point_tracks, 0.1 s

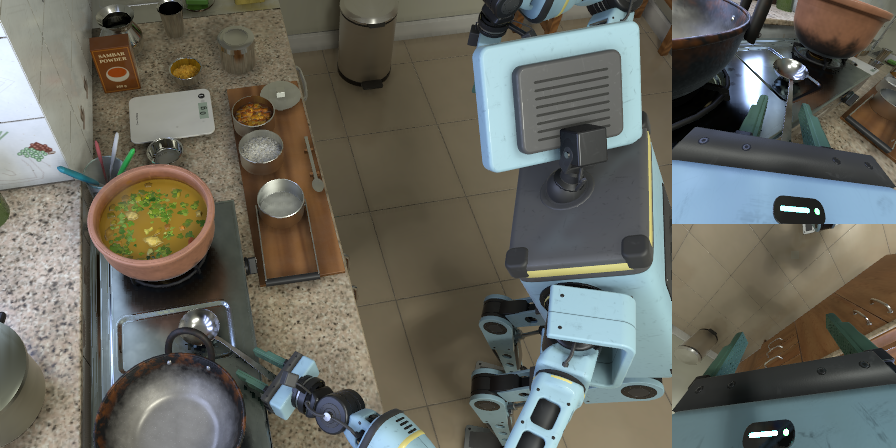R 338 -358 1565, -3 57 82, -25 79 -56, 110. L -162 270 1290, -82 -29 50, 54 -68 49, 44. Base. Camera 2157, 3 -57 -82
0: (490.9, 28.3, 1.466)
1: (483.1, 51.6, 1.601)
2: (476.0, 88.7, 1.529)
10: (300.0, 389.6, 1.230)
11: (260.5, 350.6, 1.305)
12: (240.4, 376.8, 1.274)
base: (0.000, 0.000, 0.000)

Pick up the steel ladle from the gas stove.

0: (491.0, 28.3, 1.466)
1: (483.1, 51.6, 1.601)
2: (476.1, 88.7, 1.529)
10: (300.0, 389.4, 1.230)
11: (260.6, 350.6, 1.306)
12: (240.4, 376.8, 1.274)
